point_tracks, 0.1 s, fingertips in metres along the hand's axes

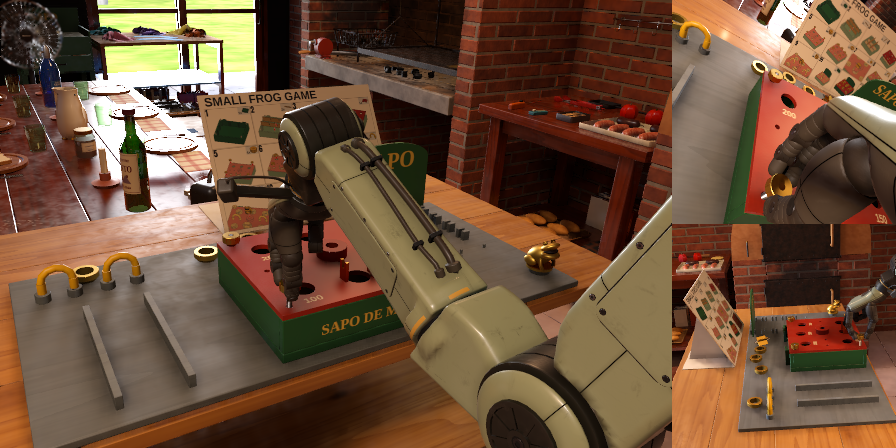R -62 76 811, -3 92 39, -17 -39 90, 19, tips 19 37 149, 31 74 150, 8 75 150, -13 52 67. Base. Camera 522, 3 -92 -39
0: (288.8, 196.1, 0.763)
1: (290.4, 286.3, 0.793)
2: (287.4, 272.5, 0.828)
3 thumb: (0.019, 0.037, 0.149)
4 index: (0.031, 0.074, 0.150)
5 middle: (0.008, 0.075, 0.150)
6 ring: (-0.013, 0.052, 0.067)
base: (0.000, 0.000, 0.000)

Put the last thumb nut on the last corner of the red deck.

0: (288.8, 199.1, 0.765)
1: (289.7, 286.2, 0.801)
2: (287.9, 277.7, 0.823)
3 thumb: (0.019, 0.049, 0.145)
4 index: (0.030, 0.069, 0.148)
5 middle: (0.008, 0.068, 0.147)
